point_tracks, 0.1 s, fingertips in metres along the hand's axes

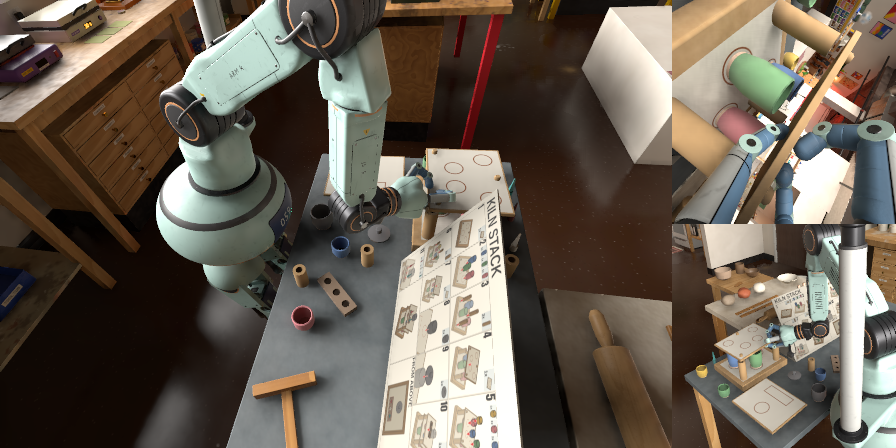R 244 -76 787, 85 -19 49, 20 -75 -63, 10, tips 0 -1 147, 17 10 108, -17 10 108. Base. Camera 705, -9 -64 -76
0: (402.0, 197.7, 0.728)
1: (438.8, 195.2, 0.797)
2: (444.1, 184.4, 0.778)
3 thumb: (0.000, -0.001, 0.147)
4 index: (0.017, 0.010, 0.108)
5 middle: (-0.017, 0.010, 0.108)
base: (0.000, 0.000, 0.000)

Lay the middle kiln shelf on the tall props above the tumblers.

0: (401.3, 199.6, 0.732)
1: (437.6, 198.2, 0.802)
2: (444.3, 184.3, 0.777)
3 thumb: (0.000, 0.018, 0.134)
4 index: (0.017, 0.007, 0.108)
5 middle: (-0.016, 0.008, 0.108)
